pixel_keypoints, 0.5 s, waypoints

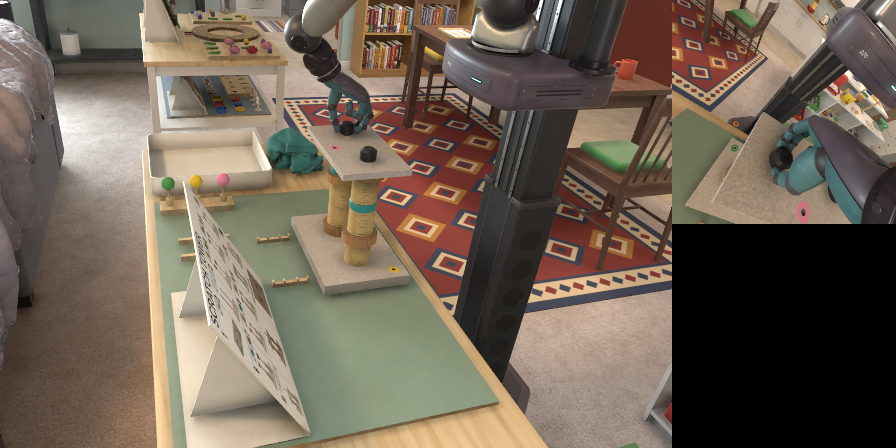R 24 -220 1275, -8 85 51, 96 -7 26, 28, tips 15 26 124, 24 69 125, 6 69 125, -9 40 59, -21 40 53. Base. Camera 773, 8 -86 -51

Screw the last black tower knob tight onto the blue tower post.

R514276501503351511517357490t501518496i499492498m500492497r499502497l500501498 B500500500
